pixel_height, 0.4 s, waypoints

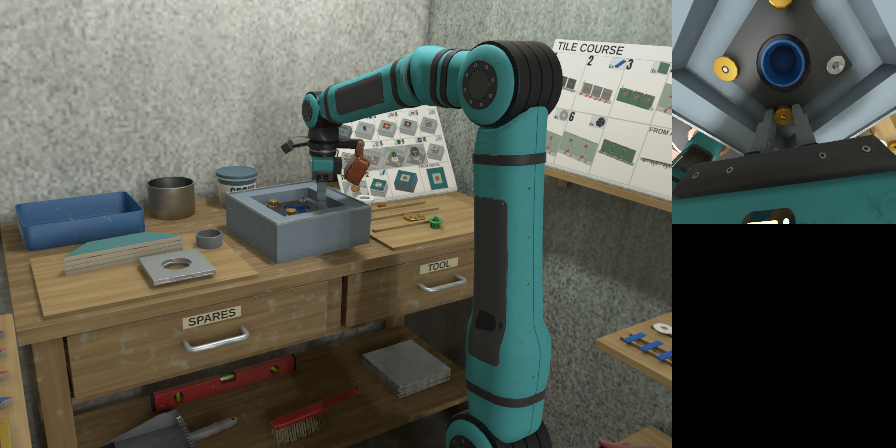R -20 430 1338, 0 100 0, -3 0 100, 24. Camera 517, 1 34 94, 100 -3 0

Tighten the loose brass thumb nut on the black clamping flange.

R320203087500501500512
